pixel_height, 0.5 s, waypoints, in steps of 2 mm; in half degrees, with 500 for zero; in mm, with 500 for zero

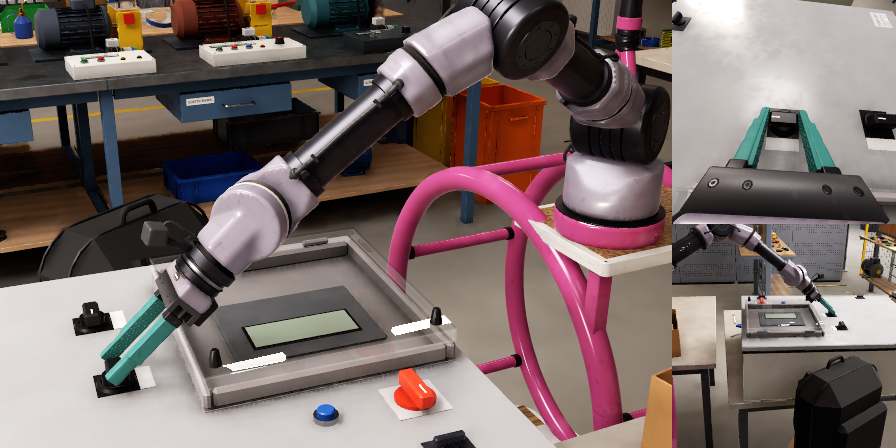R -265 554 916, -70 67 -26, -34 0 94, 41. Camera 1583, 0 38 92, 100 0 0

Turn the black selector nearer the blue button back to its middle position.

R117359516501500500539
